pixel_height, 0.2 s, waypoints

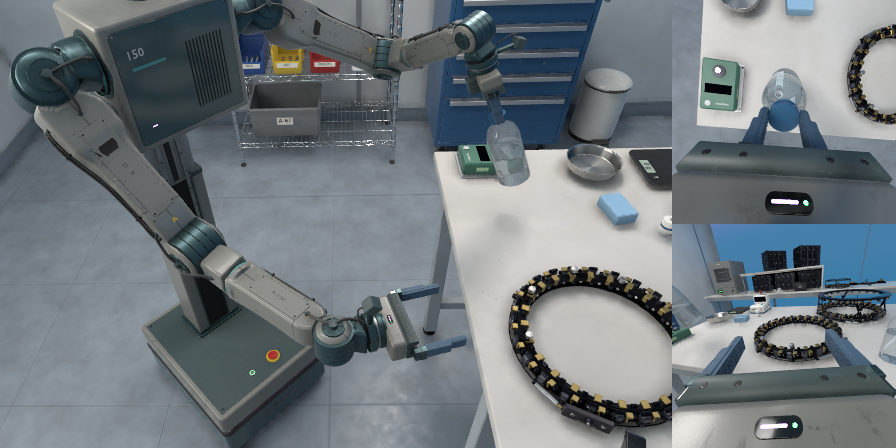R 175 763 567, 97 0 25, 25 0 -97, 110. L 360 652 1063, 38 92 -9, 2 -11 -99, 40. Camera 933, -2 68 73, 100 3 0

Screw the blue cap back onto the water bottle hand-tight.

R444313170500500500500 L485106267506496513461
